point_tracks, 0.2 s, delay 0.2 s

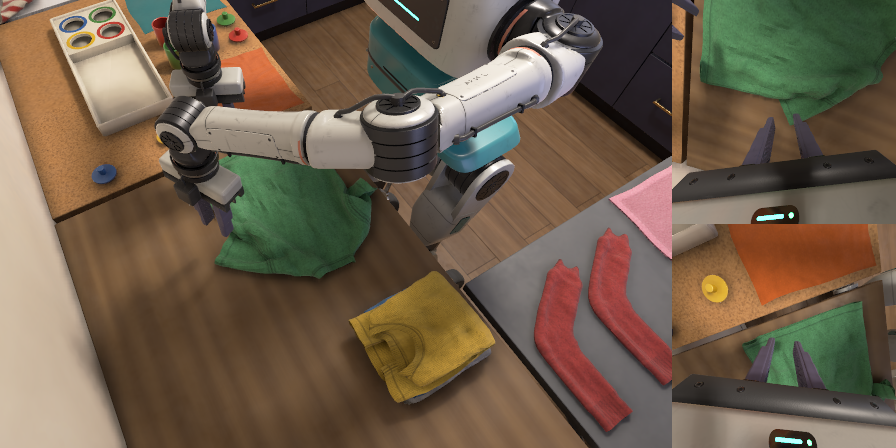R -237 -187 960, 1 51 86, 100 -5 1, 35. L -222 -2 835, -5 52 85, 85 47 -23, 35. Base. Camera 808, -1 -51 -86
0: (210.4, 93.8, 0.857)
1: (211.8, 136.8, 0.960)
2: (237.3, 135.5, 0.961)
10: (203.5, 183.7, 0.733)
11: (227.8, 228.8, 0.829)
12: (204.7, 215.0, 0.842)
base: (0.000, 0.000, 0.000)

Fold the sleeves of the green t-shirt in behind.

0: (190.3, 107.8, 0.855)
1: (193.7, 152.4, 0.953)
2: (219.0, 145.8, 0.962)
10: (203.2, 193.6, 0.734)
11: (231.1, 236.4, 0.830)
12: (206.3, 225.4, 0.842)
